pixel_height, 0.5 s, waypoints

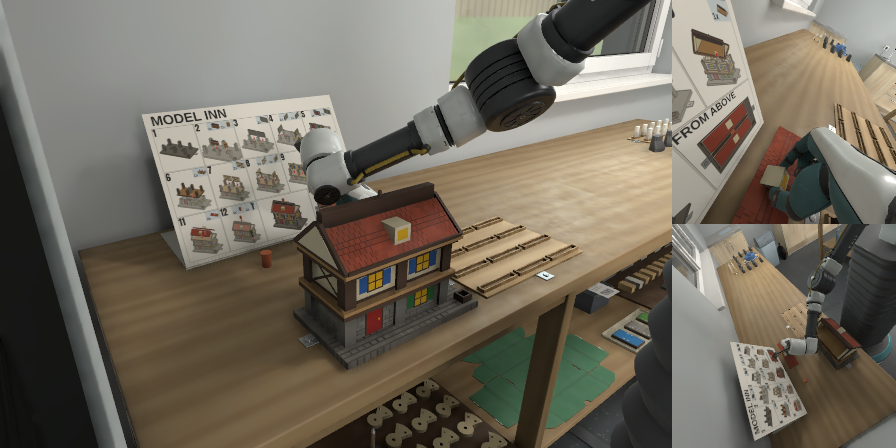R 30 385 859, -12 98 17, 84 1 54, 13, tips 15 26 124, 15 64 125, 6 43 71, -10 40 63, -21 39 57. Base. Camera 400, -1 40 92, 100 2 0

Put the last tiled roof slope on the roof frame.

R340199082492488503487t500508498i501492498m500500494r500500495l500501495 B500500500
